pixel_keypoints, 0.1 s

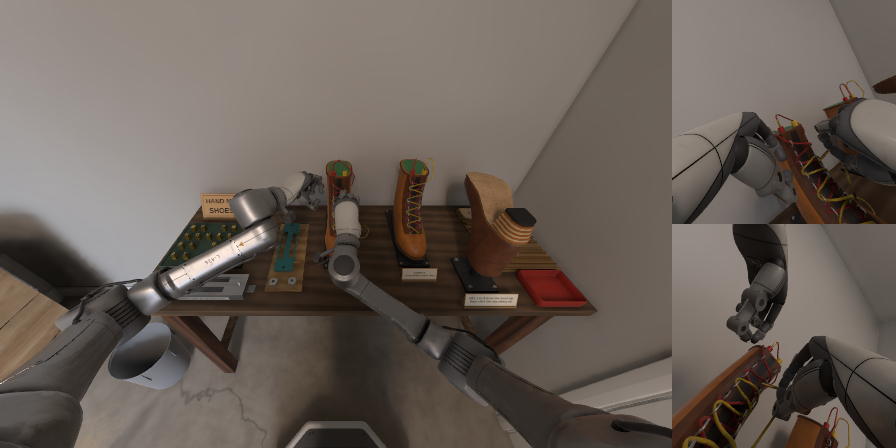R 42 -69 695, 25 -41 88, -13 -91 -39, 0, tips 18 44 123, 20 58 125, 7 49 67, -11 46 61. L -50 -84 692, 50 26 83, -30 95 -12, 5, tips 17 -35 122, 18 -67 124, 7 -47 80, -11 -43 71. Base. Head 0 42. Camera 611, 0 -74 -67

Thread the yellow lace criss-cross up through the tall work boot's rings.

R507485508510464507510455504t501507497i501493496m500500500r500500501 L452443516480465513480453511t501500500i500500500m500501500r500500500 B500500500
